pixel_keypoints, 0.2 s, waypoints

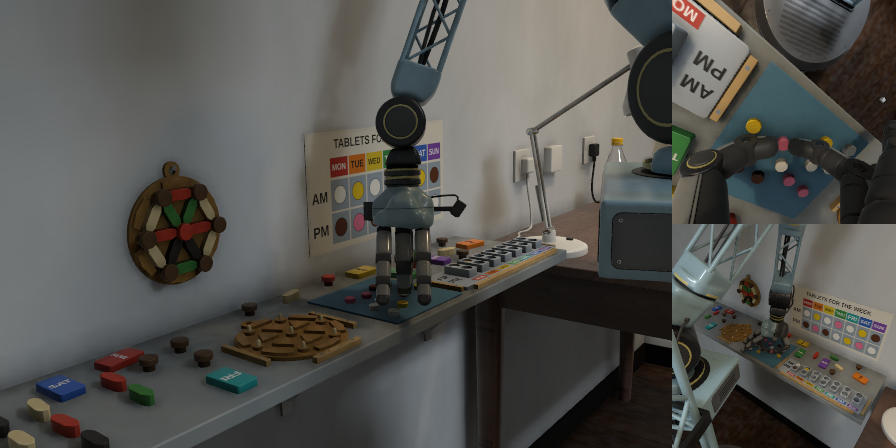R 114 113 1130, 3 100 5, -11 5 -99, 11, tips 0 -19 158, 30 124 158, 0 15 160, -30 124 158. Camera 340, -4 -98 -19

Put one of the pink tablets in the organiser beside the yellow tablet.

R566491500567598495567600504t500502499i500492506m500497499r500492506
